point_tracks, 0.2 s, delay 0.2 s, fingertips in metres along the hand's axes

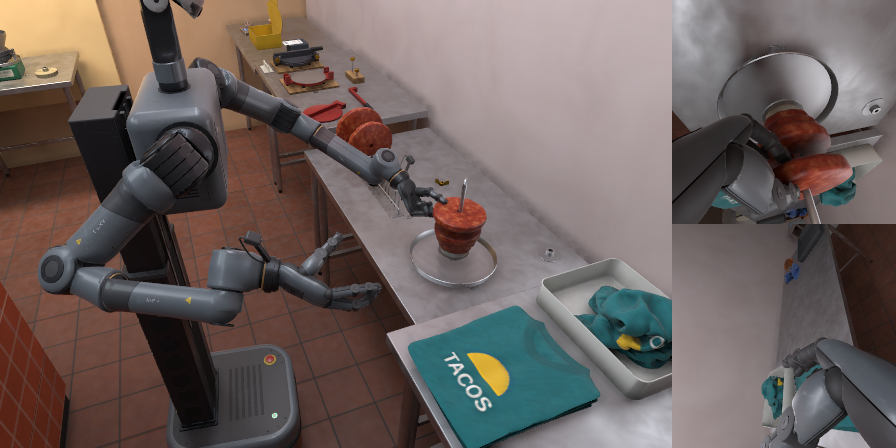R 34 73 849, 83 -41 37, 54 77 -34, 96, tips 17 -13 122, 29 106 123, 6 107 125, -18 107 121. L 308 -49 1361, 78 23 -58, -2 -92 -39, 6, tips 17 -30 123, 25 -61 124, 6 -45 64, -14 -43 57. Base. Camera 1775, -2 -79 -61
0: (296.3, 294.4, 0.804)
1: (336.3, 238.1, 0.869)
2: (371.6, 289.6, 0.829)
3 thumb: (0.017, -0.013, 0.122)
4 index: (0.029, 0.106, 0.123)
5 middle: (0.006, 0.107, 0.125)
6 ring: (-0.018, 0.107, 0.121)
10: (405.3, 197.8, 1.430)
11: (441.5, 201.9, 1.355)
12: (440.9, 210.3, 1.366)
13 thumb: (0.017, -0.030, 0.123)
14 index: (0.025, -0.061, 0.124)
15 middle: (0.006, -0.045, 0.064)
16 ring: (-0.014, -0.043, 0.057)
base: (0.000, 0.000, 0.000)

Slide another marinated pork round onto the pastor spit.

0: (296.0, 294.3, 0.804)
1: (336.0, 238.0, 0.869)
2: (371.3, 289.5, 0.829)
10: (402.5, 192.7, 1.428)
11: (439.1, 201.4, 1.361)
12: (437.1, 210.3, 1.375)
13 thumb: (0.018, -0.028, 0.123)
14 index: (0.025, -0.064, 0.124)
16 ring: (-0.013, -0.043, 0.057)
